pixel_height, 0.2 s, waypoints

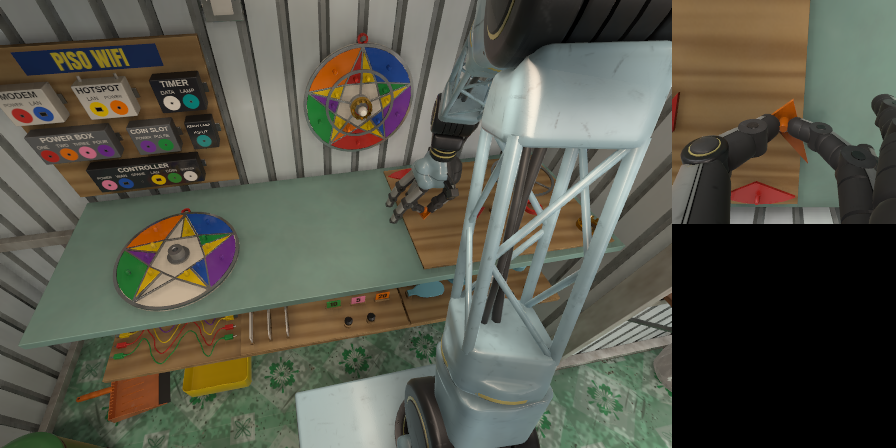R 248 615 610, 1 100 3, -99 1 -11, 6, tips 0 -16 175, 30 96 176, 0 13 176, -30 94 176. Base. Camera 723, 0 75 66, 100 0 0

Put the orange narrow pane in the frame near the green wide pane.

R404209108500479500494t500514494i500500500m500483493r500500500
